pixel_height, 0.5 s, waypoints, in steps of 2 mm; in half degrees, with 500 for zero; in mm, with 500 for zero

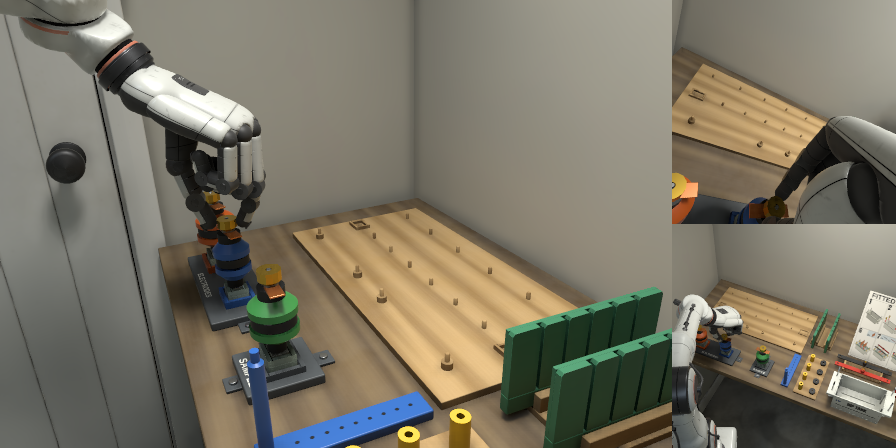R -153 243 646, 1 100 1, 100 -1 3, 11, tips 23 44 177, 22 88 179, 10 63 100, -14 58 89, -31 58 79. Camera 1228, -2 38 93, 100 5 0

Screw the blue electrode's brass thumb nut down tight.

R225213492500500500493t480506499i519495499m500500500r500500499l500500499
